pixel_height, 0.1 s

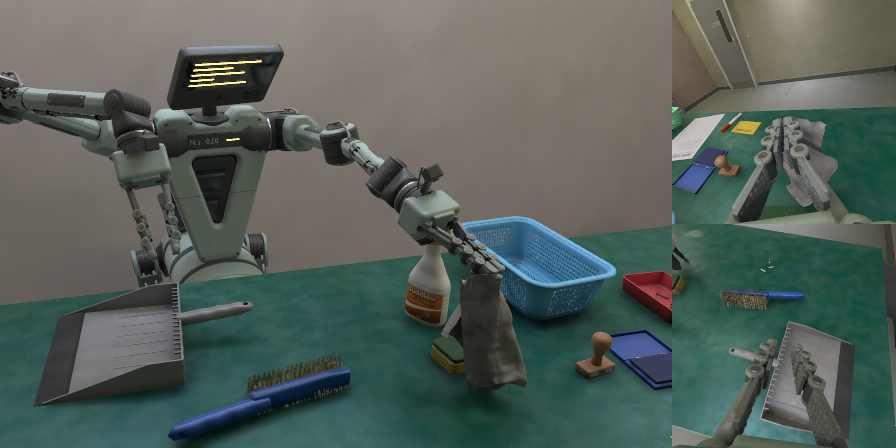R -264 407 820, 32 78 -53, -92 13 -37, 24. L 237 380 723, 56 28 -78, -82 0 -58, 2. Camera 595, 2 40 92, 100 -4 0

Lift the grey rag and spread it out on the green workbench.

L488268216500500500504
